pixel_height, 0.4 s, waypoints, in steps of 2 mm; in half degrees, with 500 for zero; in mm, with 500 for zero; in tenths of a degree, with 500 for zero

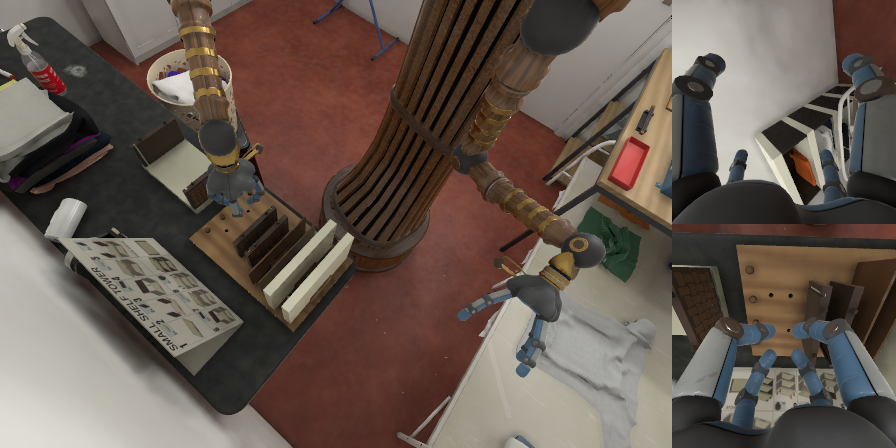R -199 878 490, 0 100 1, 13 0 -99, 41, tips 0 -30 179, 31 0 179, 0 30 179, -30 0 178. L 475 803 104, -56 57 -60, -4 70 71, 195, tips 0 110 179, 110 0 179, 0 -110 179, -110 0 179. Base. Camera 1803, 9 90 44, 99 -10 0

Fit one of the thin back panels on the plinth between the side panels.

R256217461500429500501t500500500i499500499m500500500r499501500 L494335500500500500500m500500500
